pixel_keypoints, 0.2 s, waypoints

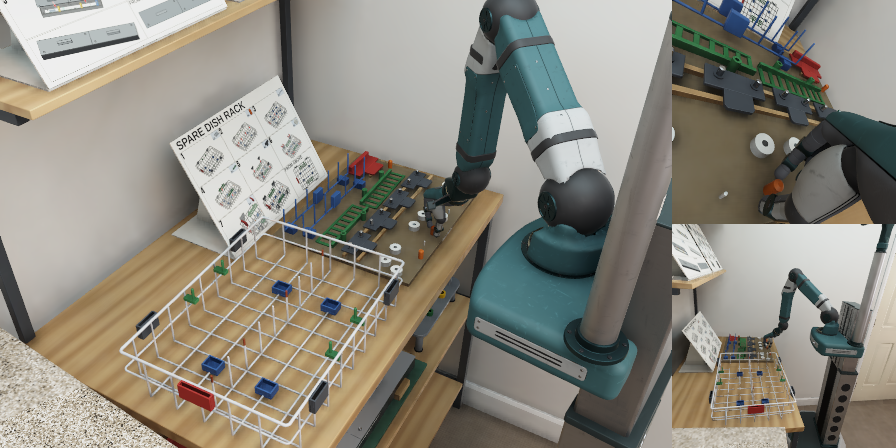R 232 8 1639, 0 81 59, -32 -56 77, 11, tips 15 29 125, 15 65 126, 6 44 75. Base. Camera 998, 0 -81 -58

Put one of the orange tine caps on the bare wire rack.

R600440500597508502594499498t500506500i500494500m500500500 B500500500
